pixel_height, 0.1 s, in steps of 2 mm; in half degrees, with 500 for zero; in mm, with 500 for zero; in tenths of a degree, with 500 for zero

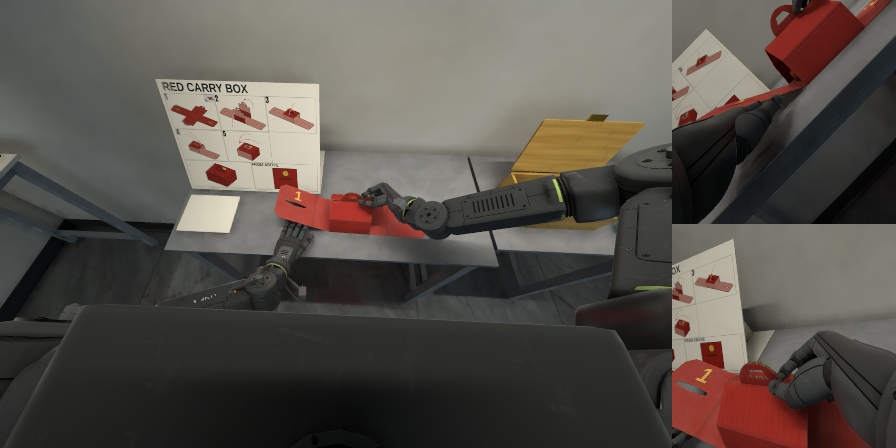R 71 509 344, -82 57 9, 12 2 99, 0, tips 17 33 103, 15 44 104, 6 38 53, -9 36 47, -19 35 43. L -108 626 246, 9 93 36, -22 37 -90, 25, tips 47 -87 63, 22 -120 82, 4 -129 86, -14 -121 82, -34 -104 70. Base. Camera 1377, 0 88 47, 100 0 0

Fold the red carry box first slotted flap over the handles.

R360203426500500499500t499509496i501490496m500500500r500500500l500500500 L294246379500503500501t500500500i500499499m500500500r500500500l500500500 B500500500
